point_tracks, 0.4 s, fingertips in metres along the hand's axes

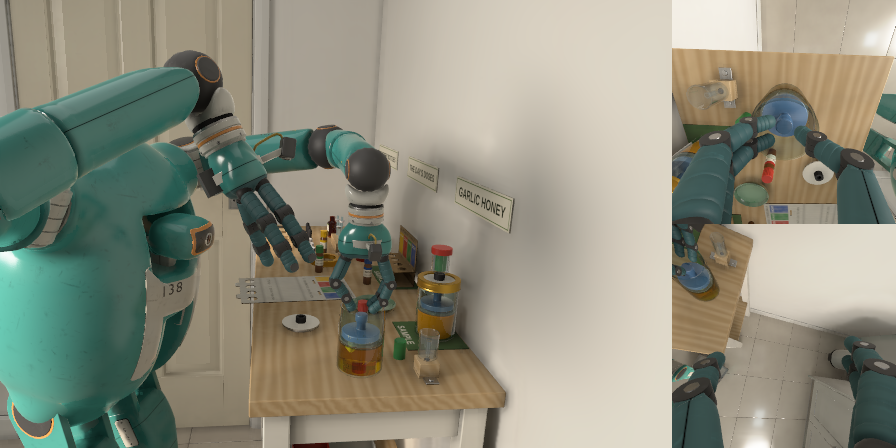R -70 39 645, 44 89 11, 37 -7 -93, 126, tips 0 -75 145, 12 73 147, -12 73 147. L 46 138 902, -2 97 26, -99 1 -12, 20, tips 0 20 145, 12 -17 146, -12 -17 146. Base. Camera 466, 4 -97 -23
0: (234.9, 167.4, 0.632)
1: (264.8, 255.3, 0.713)
2: (296.5, 253.8, 0.577)
3 thumb: (0.000, -0.075, 0.145)
4 index: (0.012, 0.073, 0.147)
5 middle: (-0.012, 0.073, 0.147)
10: (364.1, 236.2, 0.871)
11: (350.1, 302.5, 0.900)
12: (372.9, 301.9, 0.905)
13 thumb: (0.000, 0.020, 0.145)
14 index: (0.012, -0.017, 0.146)
15 middle: (-0.012, -0.017, 0.146)
base: (0.000, 0.000, 0.000)

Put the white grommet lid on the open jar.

0: (235.0, 167.6, 0.632)
1: (264.9, 255.5, 0.713)
2: (296.6, 254.0, 0.577)
4 index: (0.012, 0.074, 0.147)
5 middle: (-0.012, 0.074, 0.147)
10: (358.2, 223.4, 0.880)
11: (343.1, 290.4, 0.906)
12: (371.3, 289.1, 0.913)
13 thumb: (0.000, 0.024, 0.145)
14 index: (0.012, -0.024, 0.147)
15 middle: (-0.012, -0.023, 0.146)
